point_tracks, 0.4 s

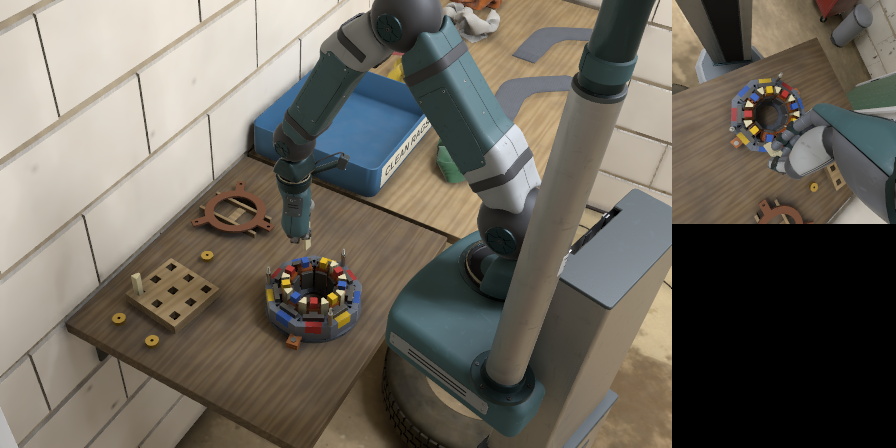R -63 3 1517, 8 18 98, -19 97 -16, 7, tips 16 31 125, 24 55 126, 6 52 126. Base. Camera 1214, 5 -73 -68
0: (295.6, 212.7, 1.400)
1: (304.8, 217.7, 1.520)
2: (302.1, 231.1, 1.515)
3: (0.016, 0.031, 0.125)
4: (0.024, 0.055, 0.126)
5: (0.006, 0.052, 0.126)
base: (0.000, 0.000, 0.000)

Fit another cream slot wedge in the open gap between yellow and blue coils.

0: (315.2, 223.4, 1.419)
1: (313.3, 228.6, 1.538)
2: (313.2, 238.4, 1.535)
3: (0.016, 0.036, 0.123)
4: (0.023, 0.052, 0.125)
5: (0.006, 0.050, 0.125)
base: (0.000, 0.000, 0.001)
